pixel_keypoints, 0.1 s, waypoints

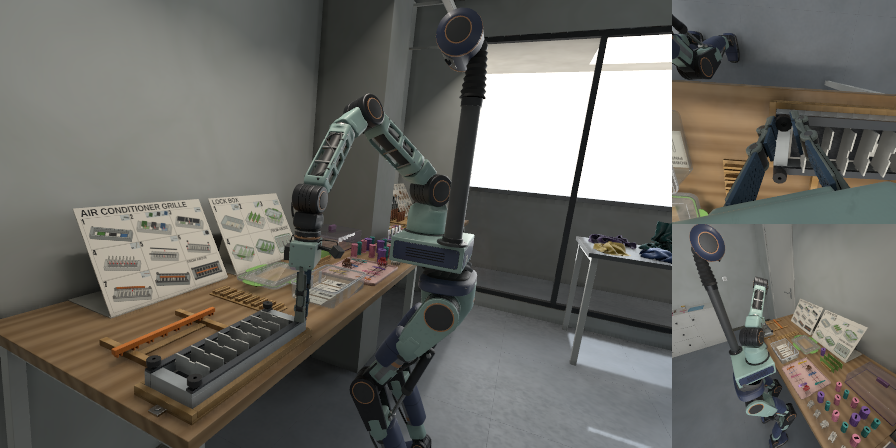R -85 215 926, -9 98 17, -14 16 -98, 23. Base. Camera 1211, 8 -98 -17

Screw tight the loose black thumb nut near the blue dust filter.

R468558499468622505462635492 B500500500
